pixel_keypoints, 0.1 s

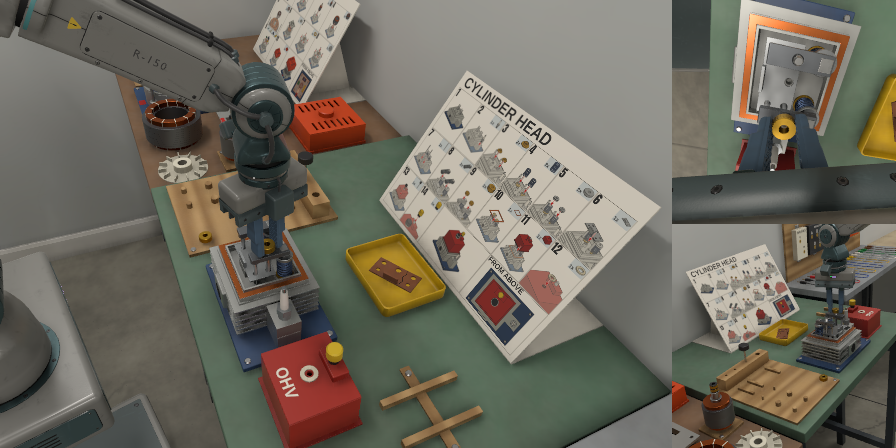R -99 27 734, -5 75 66, 75 -40 52, 21. Base. Camera 1454, 5 -75 -66

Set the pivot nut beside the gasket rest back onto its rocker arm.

R427426501421529511441525490 B500500500
